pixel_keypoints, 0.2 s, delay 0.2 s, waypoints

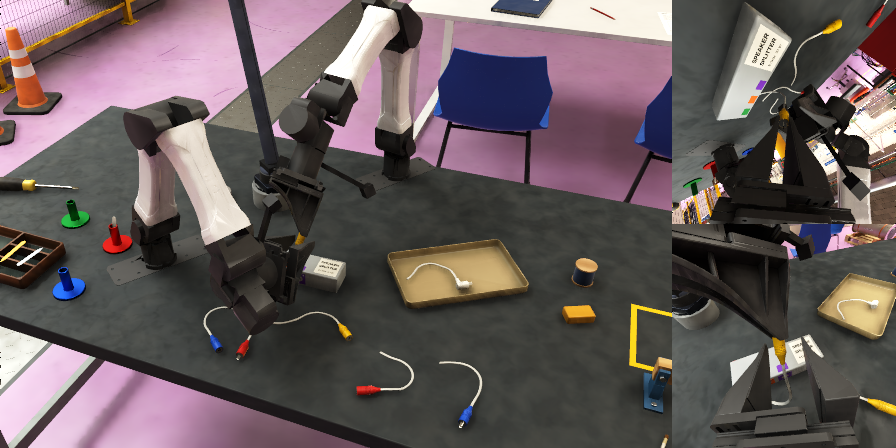R -65 33 1192, 58 -10 81, 80 23 -55, 44. L -57 12 1200, -35 93 -7, 12 -3 -99, 12. Camera 1680, 0 -81 -59

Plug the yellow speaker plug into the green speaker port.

R420538500451519500477532500 L491419500466507506472511495
